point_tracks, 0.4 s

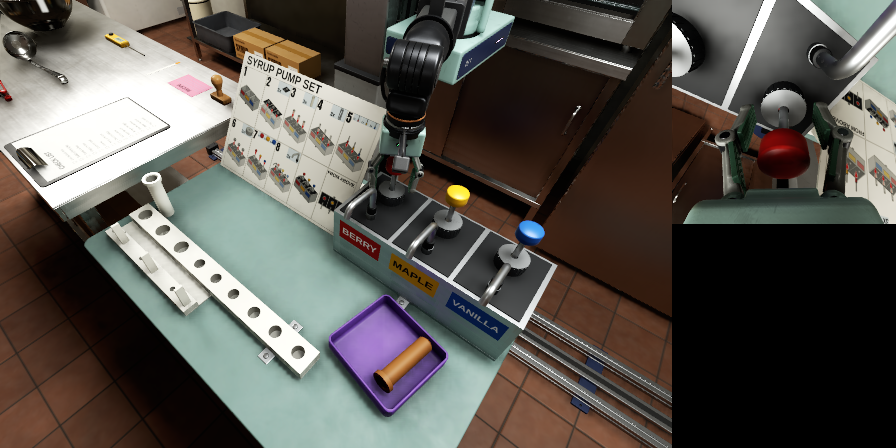R 111 -79 697, -2 66 75, -99 -10 6, 63. Base. Camera 634, 2 -66 -75
0: (401.7, 129.7, 0.607)
1: (413.2, 184.4, 0.694)
2: (370.5, 180.4, 0.699)
base: (0.000, 0.000, 0.000)

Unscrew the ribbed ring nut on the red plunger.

0: (400.1, 138.5, 0.621)
1: (411.6, 191.2, 0.708)
2: (369.6, 187.2, 0.713)
